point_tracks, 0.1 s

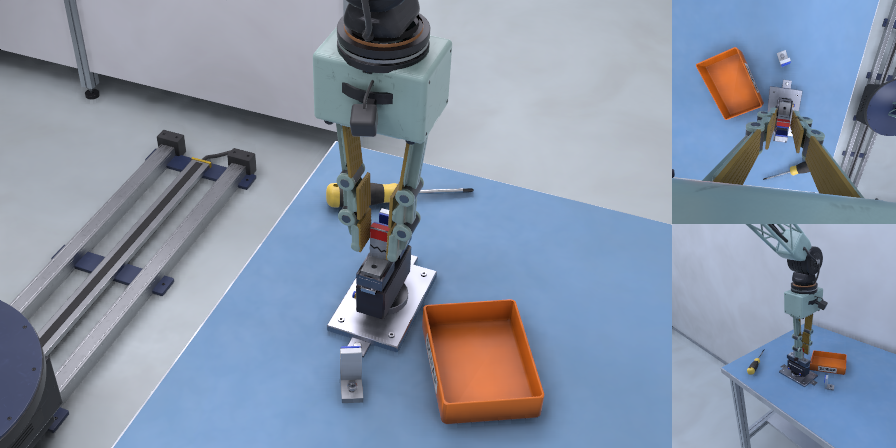R 48 9 1138, 1 76 65, -92 -25 31, 30. Camera 881, -1 -76 -65
0: (379.9, 144.8, 1.060)
1: (398.6, 236.6, 1.130)
2: (357.6, 225.3, 1.146)

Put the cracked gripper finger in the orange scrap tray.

0: (379.8, 144.8, 1.060)
1: (386.3, 233.2, 1.135)
2: (369.8, 228.7, 1.141)
